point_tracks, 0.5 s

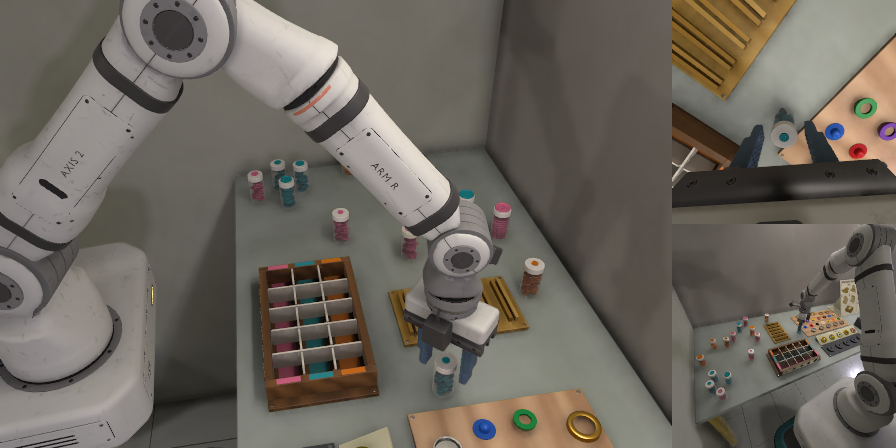R 151 192 805, 5 79 61, 80 34 -50, 50. Base. Camera 704, -5 -79 -61
0: (450.7, 300.9, 0.732)
1: (422.3, 350.9, 0.823)
2: (467.7, 374.2, 0.788)
base: (0.000, 0.000, 0.000)

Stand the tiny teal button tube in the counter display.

0: (450.1, 303.3, 0.734)
1: (429.7, 356.7, 0.819)
2: (459.4, 372.0, 0.796)
